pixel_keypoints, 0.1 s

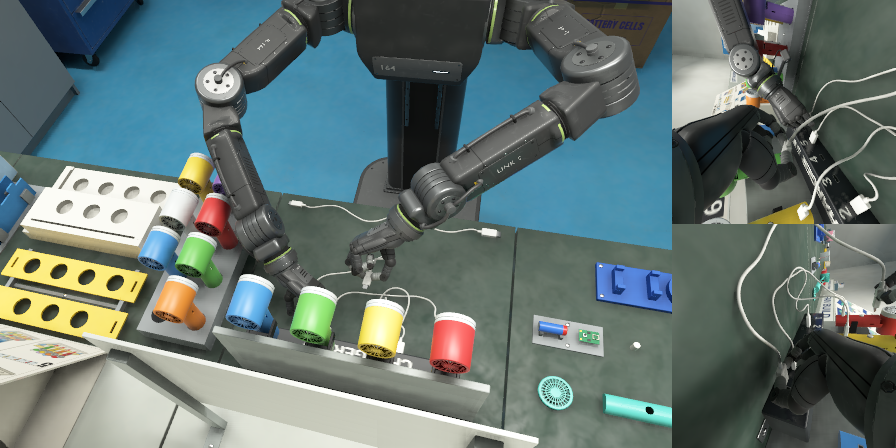R -56 185 940, -9 94 32, 96 16 -21, 6, tips 14 26 90, 15 51 92, 6 38 53, -8 36 47, -19 36 43. L 53 98 847, -8 95 31, 97 15 -21, 2, tips 14 -28 90, 18 -48 92, 5 -38 52, -9 -36 47, -19 -35 43. Base. Camera 1701, -10 -54 -83

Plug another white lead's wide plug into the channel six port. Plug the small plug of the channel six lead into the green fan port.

R475557499465641498475644500t502512494i502488493m500500500r500500500l501500499 L537484500535584501524582499t502489494i500512492m500500500r500499499l500500500
